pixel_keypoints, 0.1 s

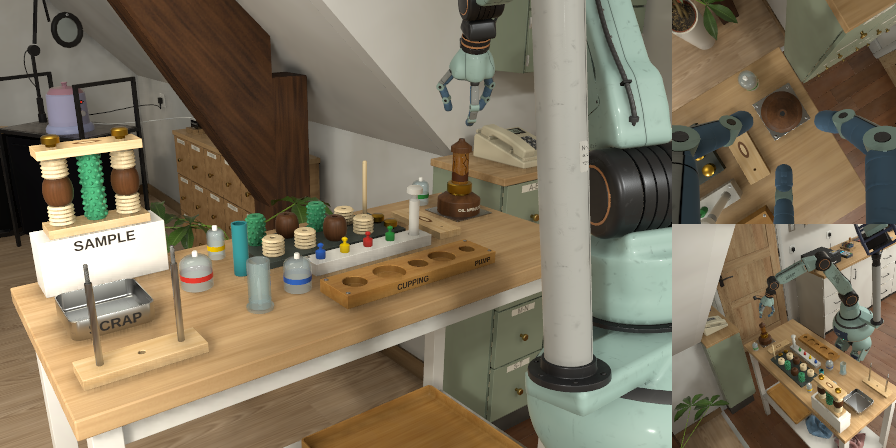R 289 -253 1446, 2 74 67, 89 30 -35, 64, tips 0 -40 146, 35 20 147, -34 20 146. Base. Camera 482, -1 -95 -33

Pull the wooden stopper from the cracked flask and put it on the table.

R632260515611329510644341504t500500500i500500500m500500500
